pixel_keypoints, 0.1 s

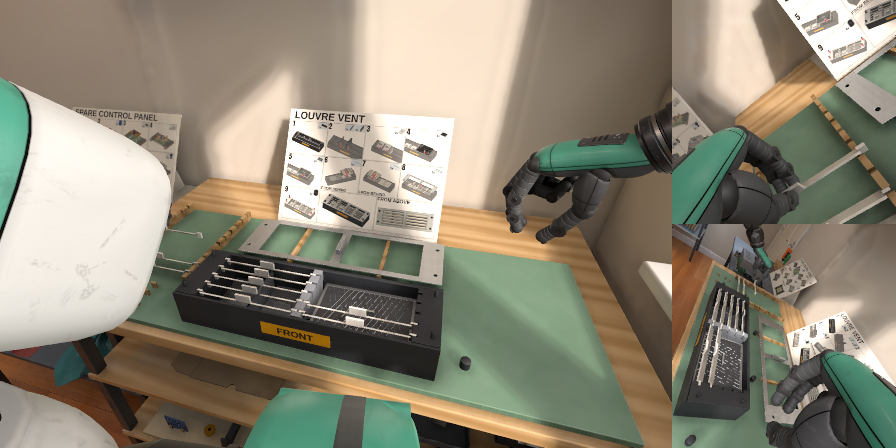R 243 3 440, -12 77 63, -75 -49 46, 15, tips 15 32 124, 23 61 125, 6 62 125, -10 41 66, -21 39 60. L -375 -4 754, 4 80 60, -28 59 -76, 0, tips 15 -40 124, 23 -54 125, 7 -54 125, -10 -41 58, -21 -41 52. Base. Camera 499, -1 -85 -52

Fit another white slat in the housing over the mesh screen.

R748369500710515498679491503t500500500m500500500l499500499 L311405456329488459335479460t501485495i498507497m499507496r499499499l500500499 B500500500
